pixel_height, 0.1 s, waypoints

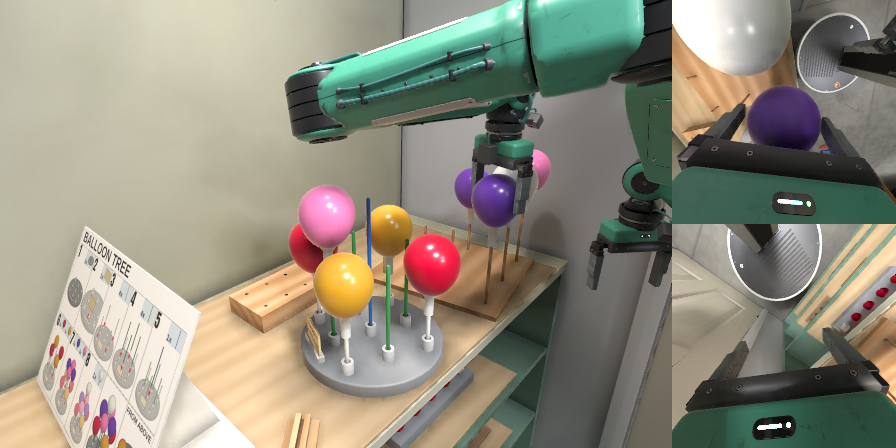R 536 447 709, 0 100 0, -100 0 -1, 110. L 308 299 798, -1 100 -1, 37 -1 -93, 110. Base. Camera 569, -2 39 92, 100 5 0

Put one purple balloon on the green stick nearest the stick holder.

R623280122500499500500 L496197271500500500500 B500500500
